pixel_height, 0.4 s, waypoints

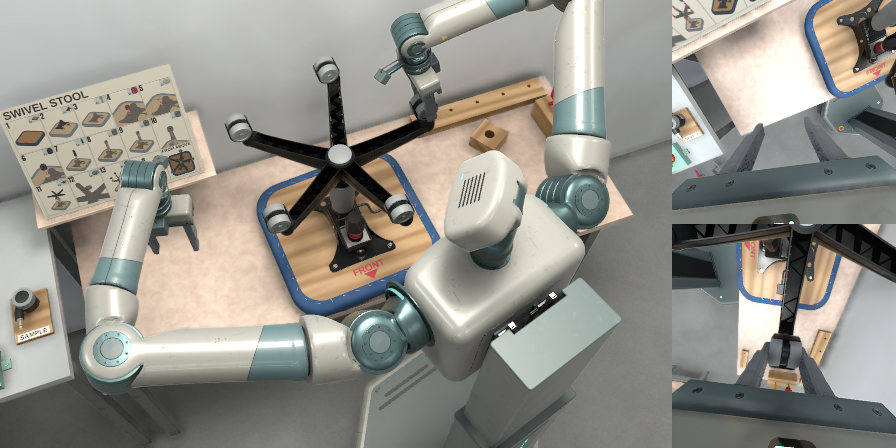R 157 1355 1079, 19 98 7, -38 0 93, 49. L -400 1377 736, 0 100 0, 100 0 7, 74. Base. Camera 1784, -3 87 49, 100 4 0

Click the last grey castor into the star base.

R425106426500499500490 L175244408500500500500 B500500500
